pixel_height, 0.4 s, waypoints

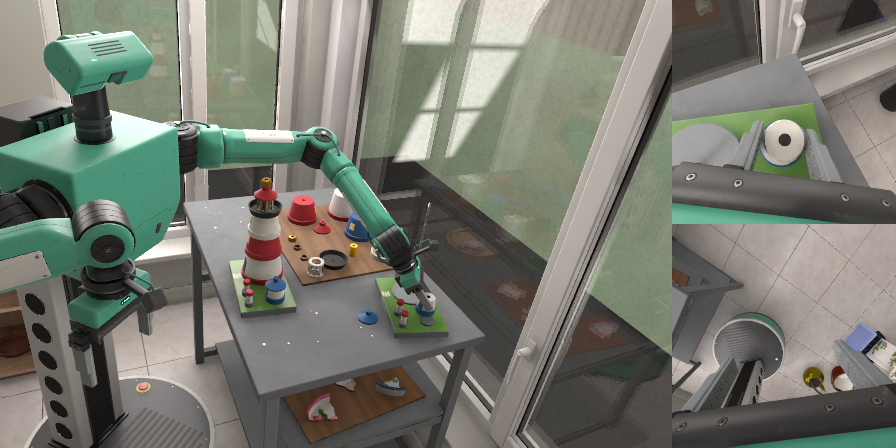R -267 588 583, 0 100 0, -37 0 -93, 110. L 351 864 1138, 61 79 -9, -16 0 -99, 46. Base. Camera 945, 5 50 87, 99 -11 0

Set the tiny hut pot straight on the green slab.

R118349357 L429301082499529500492 B500500500
